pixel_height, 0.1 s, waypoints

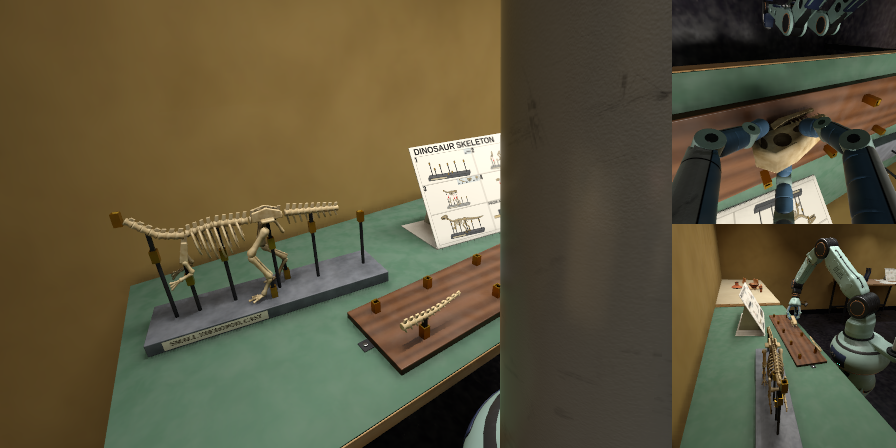R 469 361 600, -44 90 -6, -90 -44 6, 39, tips 0 -27 147, 23 13 147, -25 14 147. Base. Camera 408, -4 39 92, 100 9 0

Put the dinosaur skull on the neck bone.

R558248048501501500483t500508496i491495495m511494495 B500500500
